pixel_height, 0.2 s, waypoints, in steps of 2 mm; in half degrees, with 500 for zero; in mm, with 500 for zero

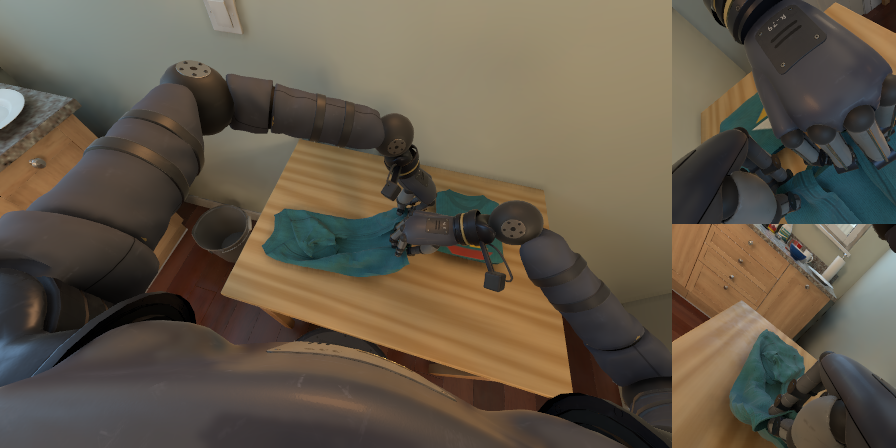R 147 523 225, -22 97 5, -94 -22 25, 0, tips 15 38 124, 21 51 126, 6 51 126, -13 47 121, -28 49 109. L 169 522 327, -15 99 4, -96 -15 22, 0, tips 16 -37 125, 22 -52 126, 4 -52 127, -12 -47 122, -28 -49 110. Camera 1431, 0 87 49, 100 0 0

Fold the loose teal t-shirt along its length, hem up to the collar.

R378237479498500491500t505540476i497476488m499487493l500501500 L384196479498500491500t505456475i495527486m501515492r500499500l500499500
